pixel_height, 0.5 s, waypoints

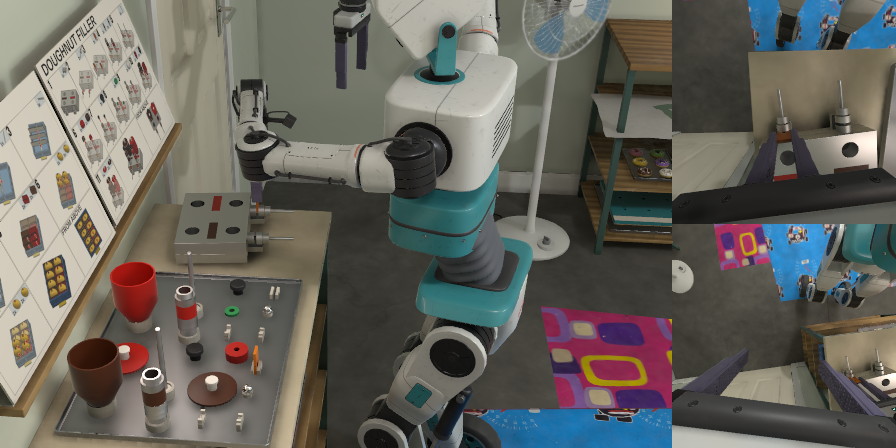R 44 830 2086, 0 100 0, -37 0 -93, 128. L -182 1042 1853, 0 100 0, 4 0 -100, 25. Base. Camera 1128, 0 52 85, 100 -1 0

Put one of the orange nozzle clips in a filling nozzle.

L256197072500500500476 B500500500
